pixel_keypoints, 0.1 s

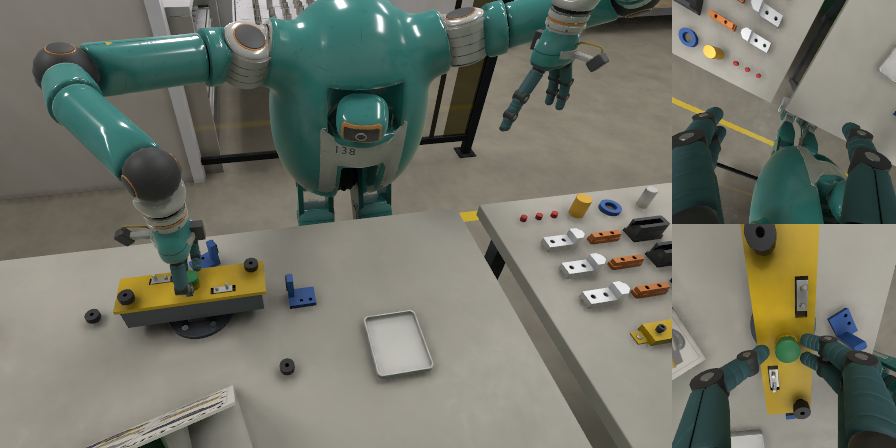R -255 93 737, -5 67 74, -18 -73 66, 34, tips 0 -25 145, 12 26 146, -12 26 146. L 362 -208 782, -2 72 70, -81 40 -43, 126, tips 0 75 145, 12 -74 147, -12 -74 147. Base. Camera 1548, 2 -71 -70

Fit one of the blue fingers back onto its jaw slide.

R337509499352598497354558502t500498501i500500500m500501500 L719232500 B500500500
